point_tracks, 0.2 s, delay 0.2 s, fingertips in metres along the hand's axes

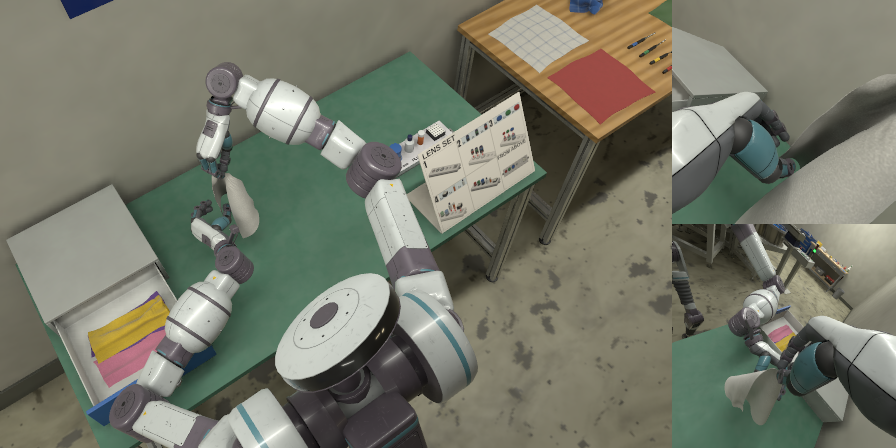R -313 -153 1700, 5 53 85, -52 74 -43, 0, tips 24 55 150, 30 74 153, 7 56 152. L -361 -50 1869, 14 -61 78, 99 9 -11, 33, tips 21 -31 153, 30 -85 155, 6 -85 155. Base. Camera 1742, -5 -53 -85
0: (211.5, 139.1, 1.598)
1: (223.3, 164.7, 1.704)
2: (219.0, 169.8, 1.696)
3 thumb: (0.024, 0.055, 0.150)
4 index: (0.030, 0.074, 0.153)
5 middle: (0.007, 0.056, 0.152)
10: (203.4, 231.3, 1.776)
11: (224.3, 207.4, 1.866)
12: (207.2, 205.8, 1.872)
13 thumb: (0.021, -0.031, 0.153)
14 index: (0.030, -0.085, 0.155)
15 middle: (0.006, -0.085, 0.155)
base: (0.000, 0.000, 0.000)

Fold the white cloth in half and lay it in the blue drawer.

0: (211.5, 139.0, 1.598)
1: (223.3, 164.6, 1.704)
2: (218.9, 169.7, 1.696)
3 thumb: (0.023, 0.061, 0.148)
4 index: (0.030, 0.068, 0.151)
5 middle: (0.007, 0.054, 0.151)
10: (203.6, 230.3, 1.779)
11: (224.4, 206.4, 1.870)
12: (207.2, 204.8, 1.875)
13 thumb: (0.022, -0.031, 0.153)
14 index: (0.030, -0.086, 0.155)
